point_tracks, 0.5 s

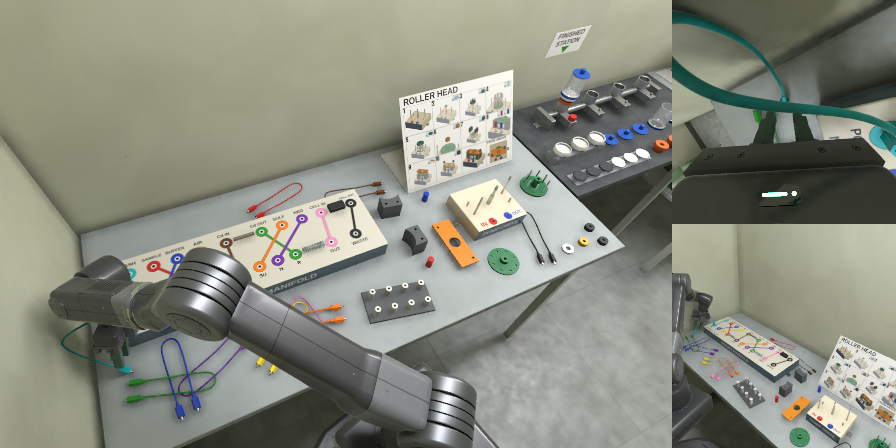R -480 298 941, -11 85 52, -11 -53 84, 24. Base. Camera 1009, 5 -60 -80
0: (111.8, 316.6, 0.879)
1: (117.4, 363.9, 0.922)
2: (123.6, 348.2, 0.960)
base: (0.000, 0.000, 0.000)

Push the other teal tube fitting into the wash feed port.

0: (113.1, 324.0, 0.903)
1: (119.9, 372.0, 0.939)
2: (125.3, 357.2, 0.978)
